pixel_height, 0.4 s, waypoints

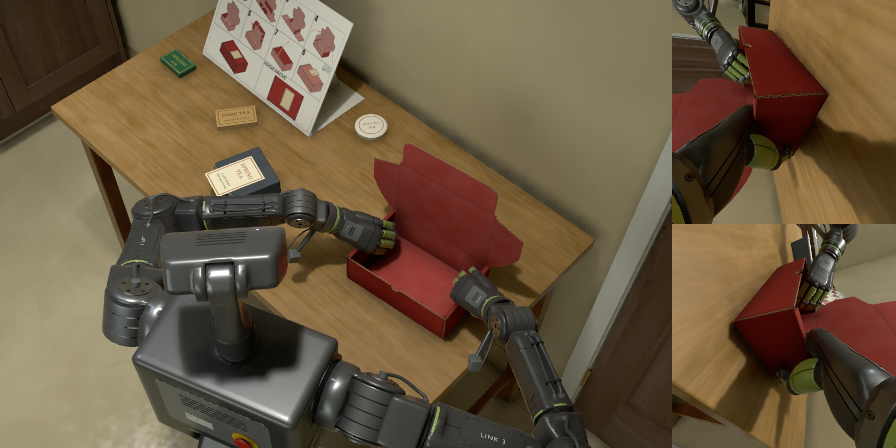R 265 1466 909, 27 83 50, -78 -12 62, 4, tips 15 45 121, 21 63 123, 4 64 124, -12 66 120, -27 69 109. L 72 1469 1069, 42 72 55, -79 0 61, 7, tips 15 -41 123, 21 -65 124, 4 -62 124, -13 -64 121, -27 -67 109. Base. Camera 1497, -1 80 60, 100 1 0

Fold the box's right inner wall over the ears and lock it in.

R473297029505501481496t503510496i500502500m501496498r500498500l500499500 L376239021501500499493t501491497i500500500m500503499r500500500l500500500 B500500500
